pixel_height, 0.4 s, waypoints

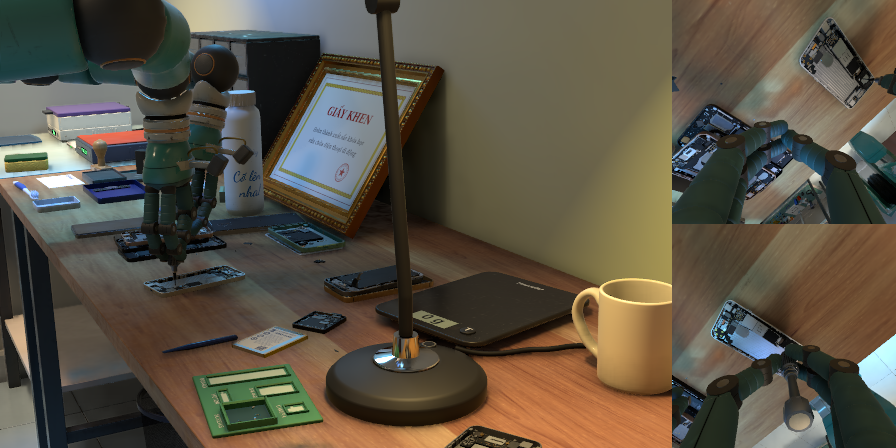R -222 332 1193, 1 100 -1, -29 0 -96, 4, tips 0 -10 145, 12 9 146, -12 13 146. L -231 335 1341, -20 95 -23, -33 -29 -90, 0, tips 0 6 145, 12 -4 146, -12 -3 146. Base. Camera 391, -1 25 97, 100 2 0

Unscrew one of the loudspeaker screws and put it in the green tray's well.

R175249057500500500496t500514493i500495498m500483492 L185223056t500498499i500502499m500502500 B500500500
